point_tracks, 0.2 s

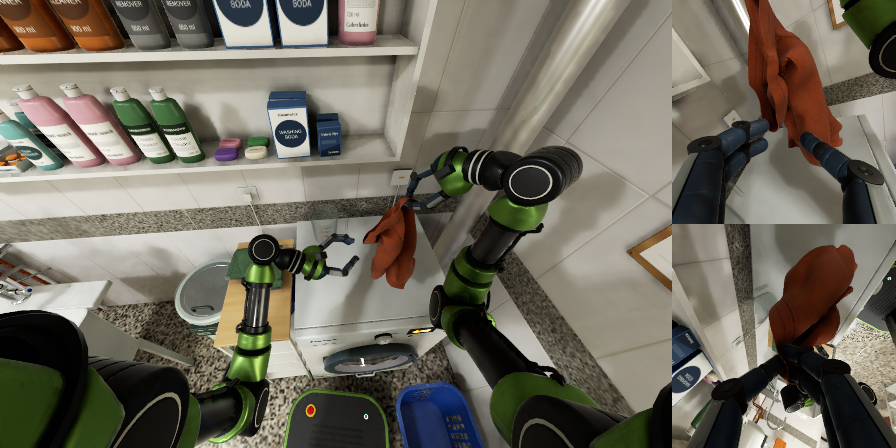R 175 -60 527, -48 35 81, 30 93 -23, 0, tips 0 -5 146, 12 5 148, -12 4 147. L 42 76 638, 88 -23 41, 32 93 -16, 33, tips 0 26 145, 12 -24 146, -12 -24 146. Base. Head 5 48. Camera 1674, 0 -67 -75
0: (455.7, 170.2, 0.430)
1: (407.7, 193.9, 0.530)
2: (410.9, 201.6, 0.525)
3: (0.000, -0.005, 0.146)
4: (0.012, 0.005, 0.148)
5: (-0.012, 0.004, 0.147)
10: (310.8, 262.3, 0.589)
11: (352.9, 258.4, 0.634)
12: (346.7, 240.8, 0.643)
13: (0.000, 0.026, 0.145)
14: (0.012, -0.024, 0.146)
15: (-0.012, -0.024, 0.146)
base: (0.000, 0.000, 0.000)
head: (0.086, 0.839)

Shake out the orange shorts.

0: (455.9, 170.1, 0.430)
1: (407.9, 193.8, 0.529)
2: (411.0, 201.5, 0.525)
3: (0.000, 0.028, 0.123)
4: (0.012, -0.024, 0.131)
5: (-0.012, -0.023, 0.131)
10: (310.7, 262.3, 0.589)
11: (352.9, 258.6, 0.634)
12: (346.7, 240.7, 0.643)
14: (0.012, -0.025, 0.146)
15: (-0.012, -0.026, 0.147)
